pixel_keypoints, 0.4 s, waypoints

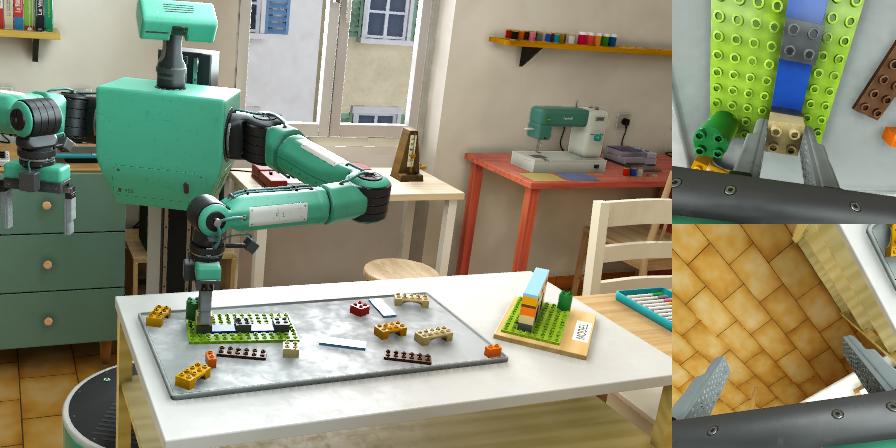R -574 1 1563, -9 95 29, 99 11 -6, 110. L -267 182 1643, -9 95 29, 23 30 -92, 31. Base. Camera 1514, 9 -95 -29

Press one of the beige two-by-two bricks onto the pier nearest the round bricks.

R203409500 L371556502368642511367636493
